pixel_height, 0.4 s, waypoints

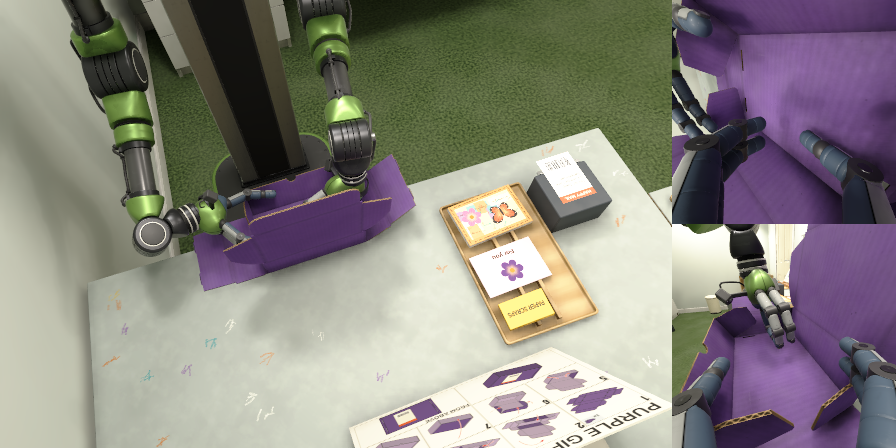R -219 898 497, 97 23 -3, -1 -10 -99, 120, tips 0 -69 146, 12 68 147, -12 68 146. L -111 940 500, -59 72 -37, 70 68 22, 36, tips 0 26 145, 12 -28 146, -12 -27 146. Base. Camera 974, -7 88 47, 100 8 0

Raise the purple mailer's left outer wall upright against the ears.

R265221073500499499467t500518500i500483500m500480500 L317226027500500501526t500526502i500499500m500500500 B500500500
